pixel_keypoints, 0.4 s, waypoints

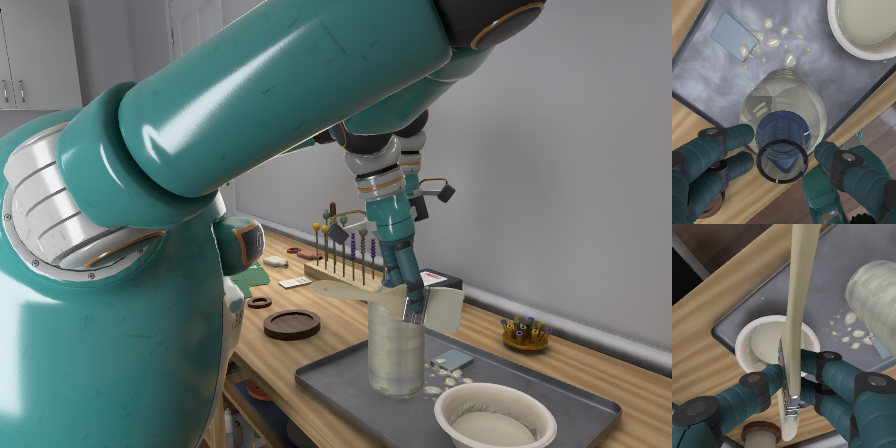R 103 99 616, 30 93 21, -7 -19 98, 1, tips 0 -7 145, 12 12 147, -12 11 147. L 101 62 766, -1 98 22, -24 21 -95, 44, tips 0 31 145, 12 -30 146, -12 -30 147. Base. Camera 447, -3 -98 -21

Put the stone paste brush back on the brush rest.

R552484500579614504575608496t500528482i500475487m500475487 L563426495557545492563528499t500500500i500500500m500500500 B500500500
